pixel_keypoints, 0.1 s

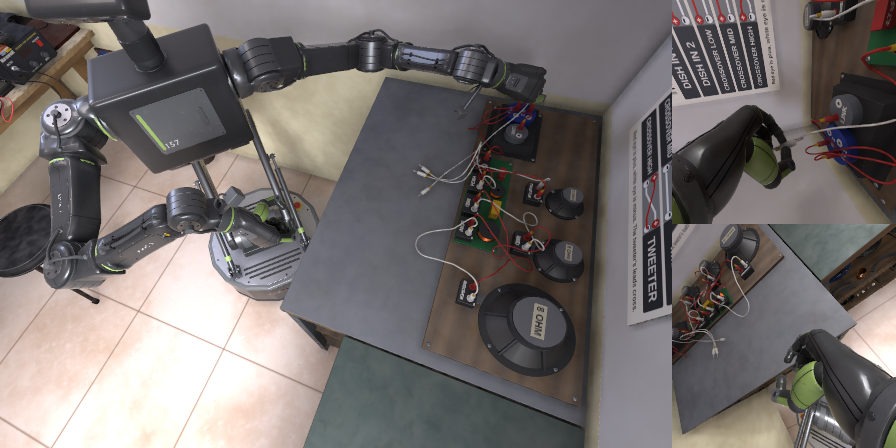R -103 -27 743, 51 -45 74, 47 86 20, 11, tips 18 28 107, 18 65 107, 7 44 74, -10 40 66, -22 39 59. L 495 -341 854, 62 -28 73, -74 -53 42, 0, tips 20 -35 106, 19 -55 109, 7 -45 62, -11 -42 56, -22 -42 51. Base. Camera 807, -9 -46 -88

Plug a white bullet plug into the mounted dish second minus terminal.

R416519501449470500457492501t500500500i500500500m500500499r500500500l501500500 L690314535701301518707306519t500491495i501507496m500500500r500500500l501500500 B500500500
